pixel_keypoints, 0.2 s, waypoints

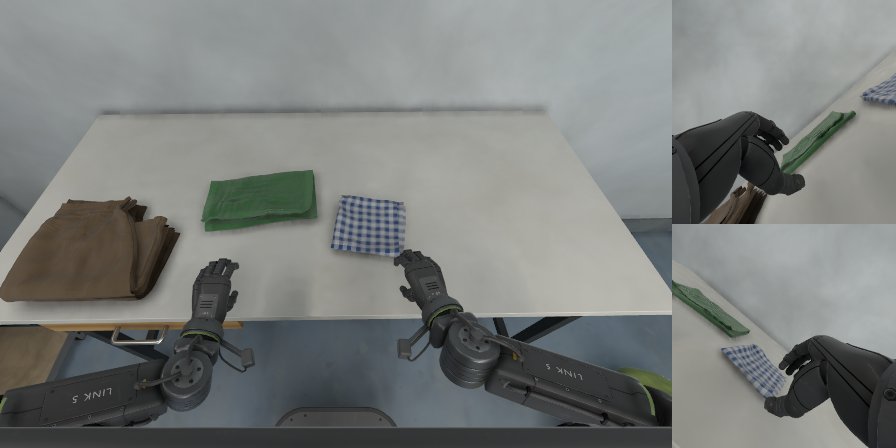R 130 103 605, -17 8 98, -14 -99 6, 39, tips 12 14 105, 17 65 105, 3 66 105, -11 65 102, -23 67 92. L -206 114 610, 0 -11 99, 0 99 11, 43, tips 13 -11 105, 18 -67 105, 4 -67 106, -11 -67 102, -23 -69 92. Base. Head 0 54. Camera 1454, 0 -58 -81

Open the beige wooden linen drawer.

R591585500566600498561552501t500500500i500500500m500499500r500499500l500500500 L372616500397604500397563501t500500500i500501500m500501500r500501500l500500500 B443605503 E500499
